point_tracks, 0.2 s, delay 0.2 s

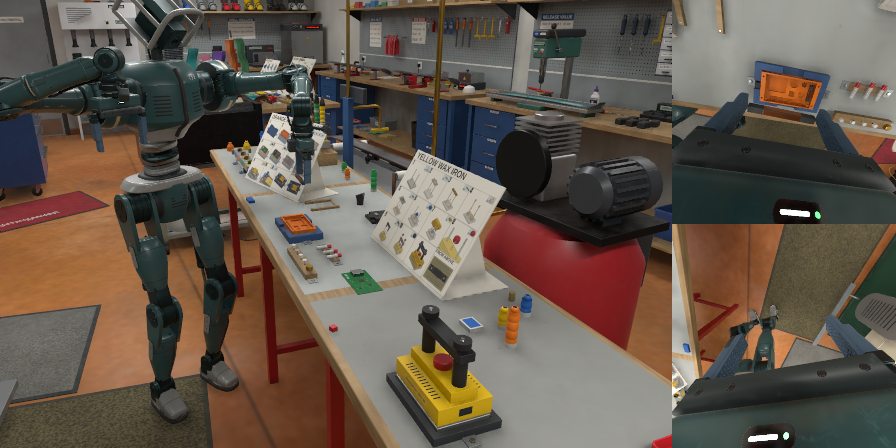R -557 -211 1381, 1 93 36, -65 28 -71, 110. L -101 -153 1645, 0 93 37, 29 35 -89, 95. Base. Camera 622, -1 -93 -36
0: (114.3, 95.4, 1.338)
1: (144.2, 138.1, 1.427)
2: (97.6, 146.6, 1.336)
10: (301.4, 135.6, 1.600)
11: (306.9, 179.0, 1.594)
12: (298.2, 169.0, 1.696)
base: (0.000, 0.000, 0.000)

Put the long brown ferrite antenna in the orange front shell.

0: (114.3, 95.2, 1.339)
1: (144.3, 138.0, 1.427)
2: (97.6, 146.5, 1.336)
10: (295.8, 167.3, 1.596)
11: (302.0, 210.3, 1.594)
12: (292.1, 199.7, 1.685)
